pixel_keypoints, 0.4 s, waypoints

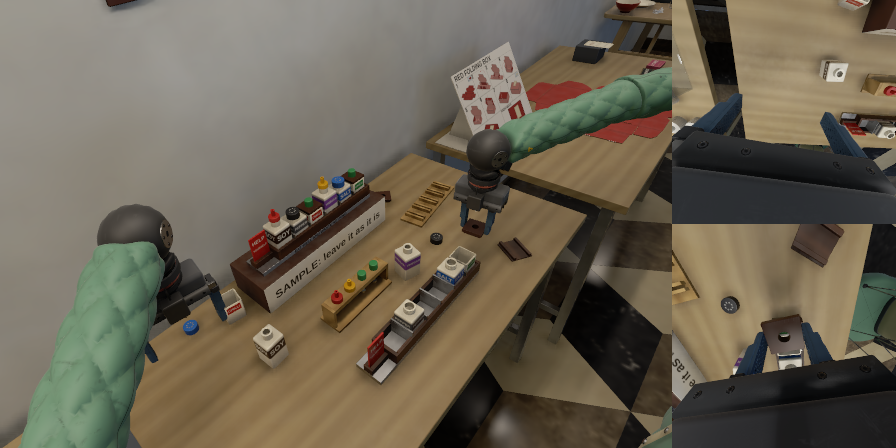R 342 2 1004, 9 76 64, 80 32 -50, 48. L -242 177 670, 9 76 64, 79 -45 42, 110. Camera 807, -9 -76 -64

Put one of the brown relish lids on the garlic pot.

R632469484615520485637536485 L325586500387628500313694500
